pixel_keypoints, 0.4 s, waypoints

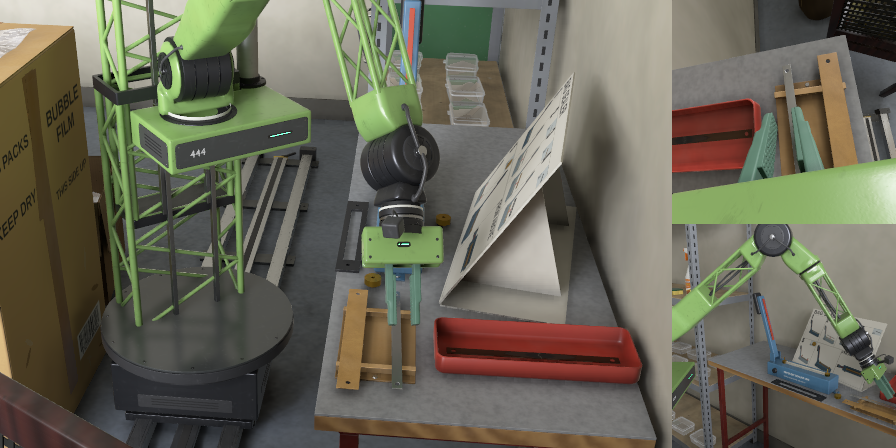R 95 144 1257, 1 98 -20, -100 0 -4, 21. Base. Camera 757, 2 -89 -46

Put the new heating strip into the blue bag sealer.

R562531504574657501545655504 B500500500
